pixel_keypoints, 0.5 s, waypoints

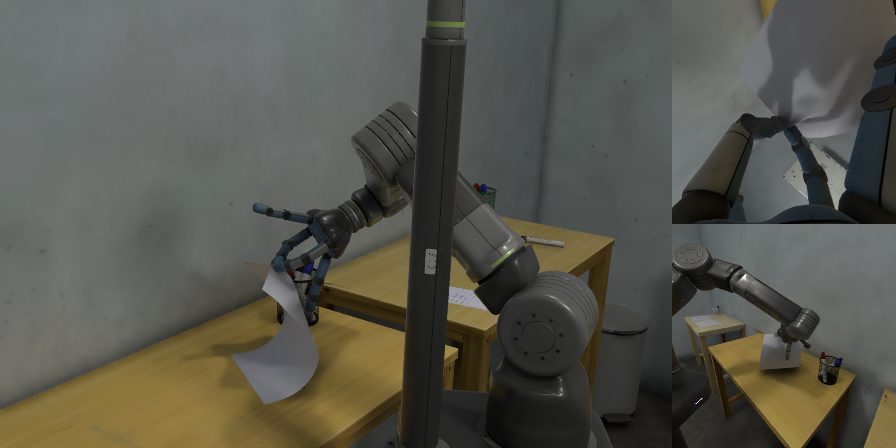R -105 72 1463, -81 52 -25, 44 26 -86, 0, tips 0 -4 144, 115 0 129, 0 11 146, -115 0 129. Camera 1433, 3 -96 -28

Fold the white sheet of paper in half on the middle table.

R495508497445567497450573497t500502499i502500498m500496498r498500498
